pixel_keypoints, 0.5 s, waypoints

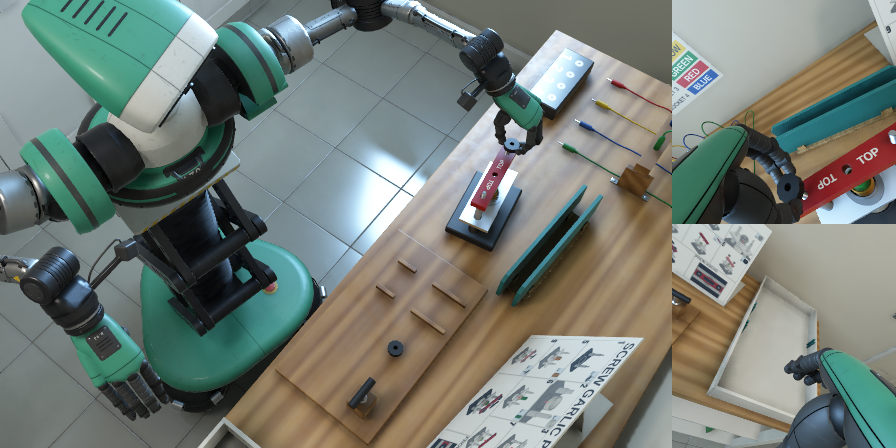R -301 226 1095, 2 50 86, 65 65 -39, 96, tips 15 -12 123, 21 106 124, 4 106 125, -13 107 122, -28 104 102. L 353 -161 1432, 3 51 86, -87 -40 27, 21, tips 15 -27 124, 24 -64 125, 6 -62 125, -10 -43 56, -22 -42 51. Base. Camera 2223, -2 -50 -86

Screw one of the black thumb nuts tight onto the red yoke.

R283677500283678500324761500 L685322497668377496680383499t502487497i499506498m499506498r500500500l500500500
